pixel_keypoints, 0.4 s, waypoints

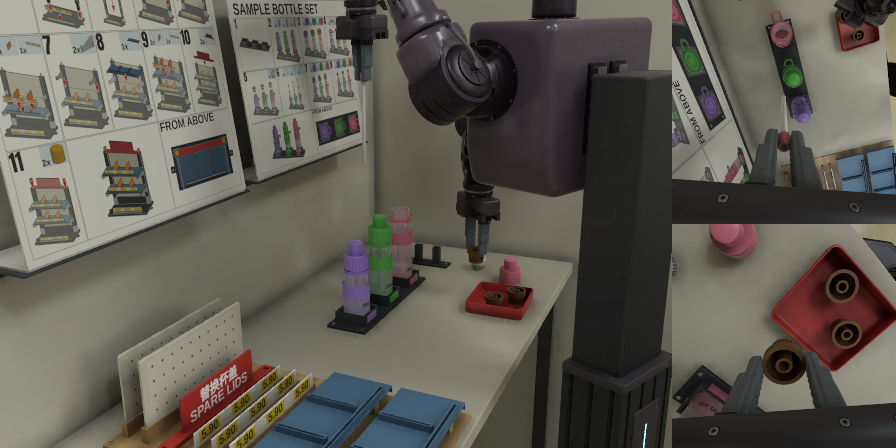R 320 51 1604, 2 96 28, 36 26 -89, 39. L 57 -315 1482, 4 95 30, 66 20 -72, 11. Base. Camera 632, -3 -96 -28

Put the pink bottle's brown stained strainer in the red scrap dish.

R656482491647553490660563493 L524188500530277502522276498 B500500500
